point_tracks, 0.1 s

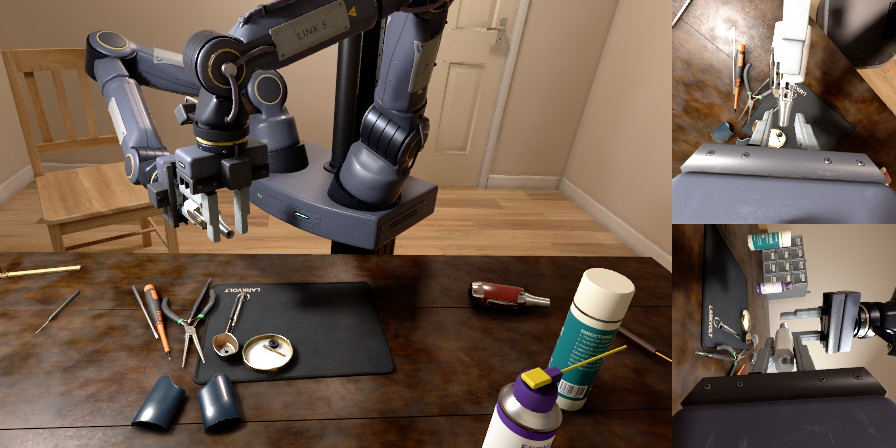R -202 -18 701, 64 39 -66, 6 -88 -47, 26. L -153 5 647, -6 88 47, 77 -27 59, 32. Camera 454, 6 -88 -47
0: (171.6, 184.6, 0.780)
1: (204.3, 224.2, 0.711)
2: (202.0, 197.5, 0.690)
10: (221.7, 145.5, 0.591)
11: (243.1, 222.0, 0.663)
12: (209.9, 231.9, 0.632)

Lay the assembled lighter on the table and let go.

0: (171.6, 184.5, 0.780)
1: (203.7, 216.9, 0.705)
2: (202.7, 205.0, 0.696)
10: (221.3, 147.7, 0.593)
11: (242.6, 223.7, 0.665)
12: (209.4, 233.7, 0.634)
